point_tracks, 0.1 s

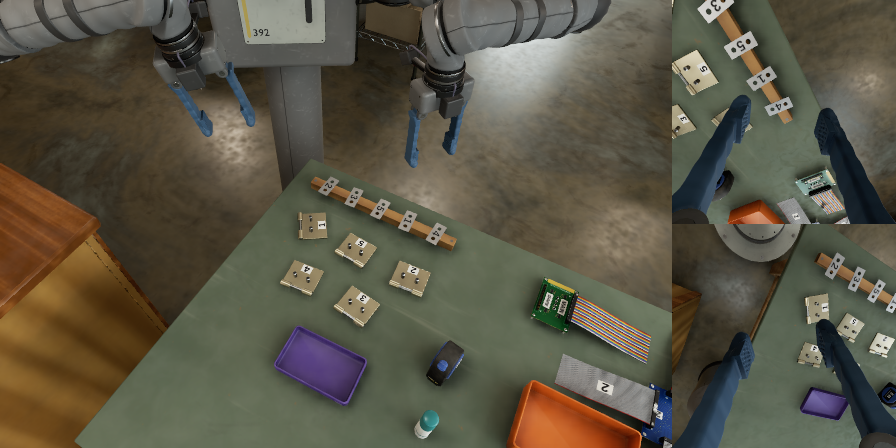R -194 -186 797, 20 48 85, 97 -20 -11, 65. L 183 -141 861, 4 60 80, 93 -33 19, 67. Camera 826, 0 -58 -81
0: (195.2, 66.8, 0.694)
1: (204.0, 124.5, 0.802)
2: (248.9, 113.9, 0.792)
10: (438.5, 98.9, 0.765)
11: (449.4, 143.4, 0.869)
12: (409.7, 156.6, 0.853)

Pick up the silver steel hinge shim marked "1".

0: (179.6, 103.6, 0.669)
1: (204.3, 152.7, 0.783)
2: (246.3, 141.1, 0.757)
10: (432.6, 113.1, 0.783)
11: (445.0, 153.5, 0.888)
12: (409.0, 171.1, 0.867)
